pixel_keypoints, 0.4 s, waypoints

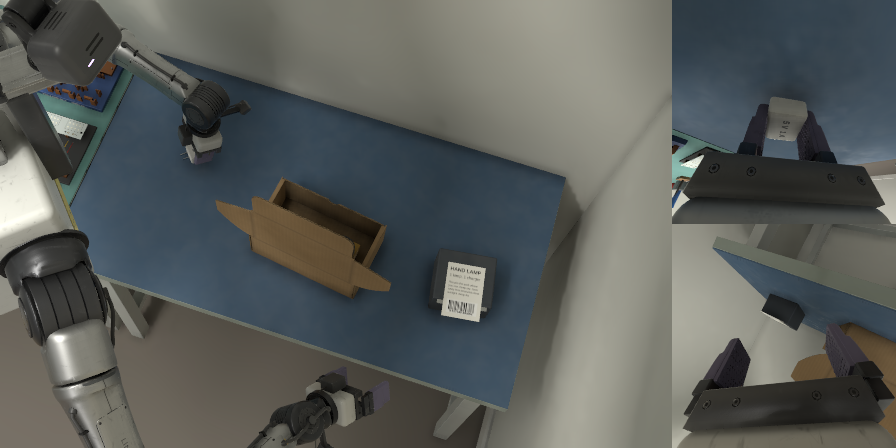R 48 301 1679, 68 -27 69, -73 -15 66, 94. L -294 -161 1934, -21 43 88, 40 86 -33, 37. Base. Camera 1780, 4 -38 -92

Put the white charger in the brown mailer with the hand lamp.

R481778500 L415381452410439455409408456 B500500500
